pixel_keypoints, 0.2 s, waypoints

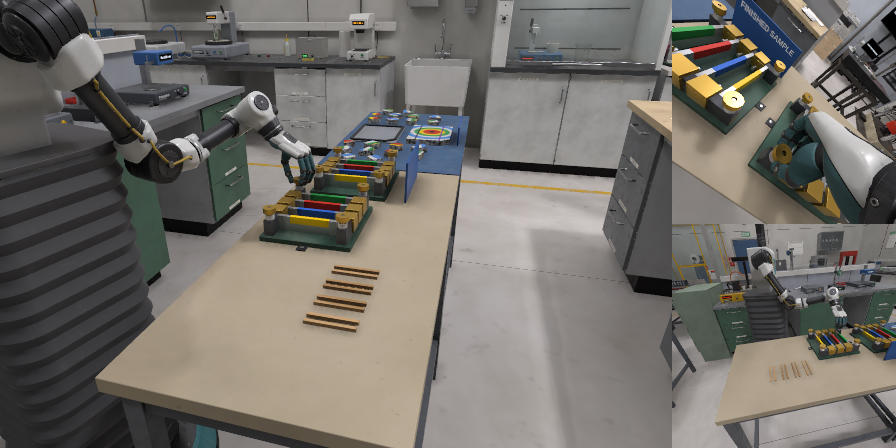R -105 -125 1310, 1 90 43, 99 7 -16, 24, tips 16 28 124, 22 67 125, 4 67 125, -12 62 122, -28 64 110. Base. Camera 1381, -1 -90 -43

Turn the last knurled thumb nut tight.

R460369499458431502466433495t500514496i499493499m500495498r500500500l500500500 B500500500
